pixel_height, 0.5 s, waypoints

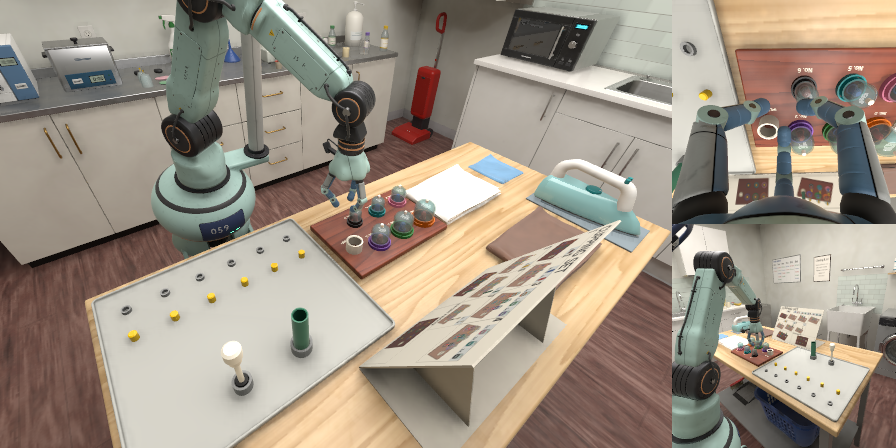R 46 481 650, 0 100 3, 99 -1 12, 35, tips 0 -27 145, 21 12 144, -21 13 144. Base. Camera 588, 2 65 76, 100 -4 0

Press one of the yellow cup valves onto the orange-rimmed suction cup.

R310224094499500501484t500506500i494497500m505496499
